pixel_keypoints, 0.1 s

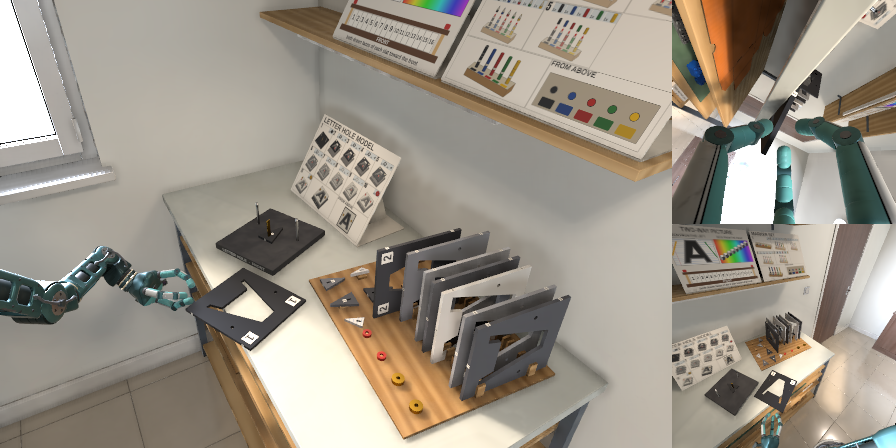R -400 185 1284, 98 12 -16, 1 -84 -55, 32, tips 0 -24 153, 21 12 152, -21 12 152. Base. Camera 1713, 1 -83 -55

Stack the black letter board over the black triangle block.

R312592499355614500351590497t500500500i500500500m499500500 B500500500
